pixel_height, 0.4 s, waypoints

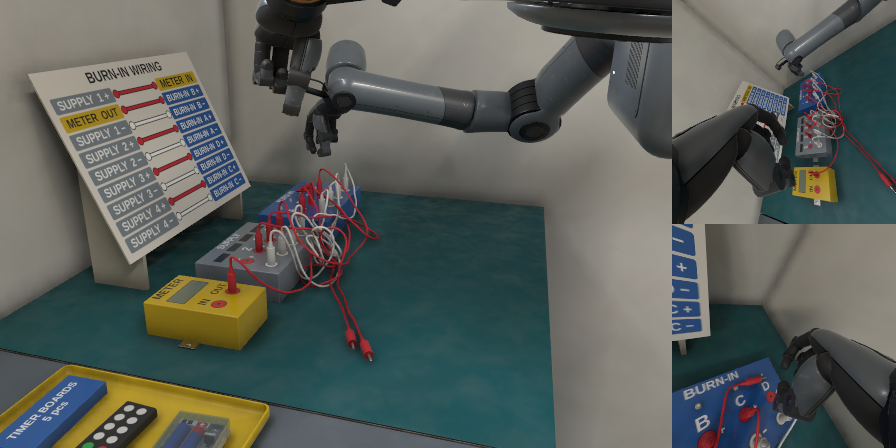R -37 300 1219, -5 100 -2, -29 0 96, 7, tips 17 30 107, 25 63 109, 6 44 75, -13 40 67. L -57 119 697, -16 99 5, 21 9 -97, 7, tips 17 -30 108, 25 -63 109, 6 -44 75, -13 -40 66. Base. Camera 424, 0 35 94, 100 0 0

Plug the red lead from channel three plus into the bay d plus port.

R313154125524487456501t499499500i500500500m500500500r500500500 L286111304500500500501t500500500i500500500m500500500r500500500 B500500500
